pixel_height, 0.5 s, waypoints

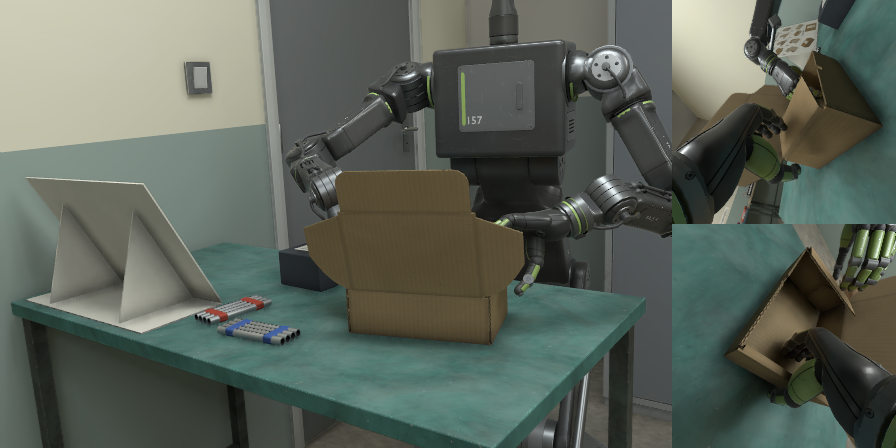R 44 376 1130, -19 98 -5, 89 16 -42, 59, tips 15 10 124, 21 83 125, 4 84 125, -12 85 121, -28 87 109. L 240 305 1037, -53 73 -42, 85 42 -33, 59, tips 15 -9 124, 20 -83 125, 5 -84 125, -13 -85 121, -27 -87 109. Base. Camera 399, -1 19 98, 100 6 0

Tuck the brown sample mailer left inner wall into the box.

R373314012502500503506t501500501i501513500m500499500r500500500l500499500 L486296061499500496501t500500500i501497500r500500500 B500500500
